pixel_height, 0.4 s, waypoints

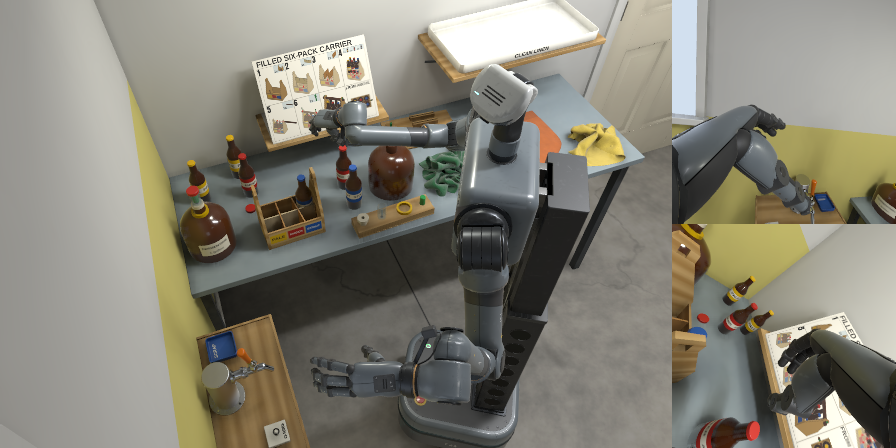R -111 1251 1427, -3 93 37, -89 -19 42, 42, tips 17 17 123, 26 76 124, 6 76 124, -13 40 67. L -47 1012 484, -57 55 61, 82 34 46, 96, tips 17 13 122, 29 -106 123, 6 -107 125, -18 -107 121. Base. Camera 1565, -4 77 63, 100 6 0

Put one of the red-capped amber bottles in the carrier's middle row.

R341136254501466503501t500500500i500500500m500500500r500500499 L341357554500500500500
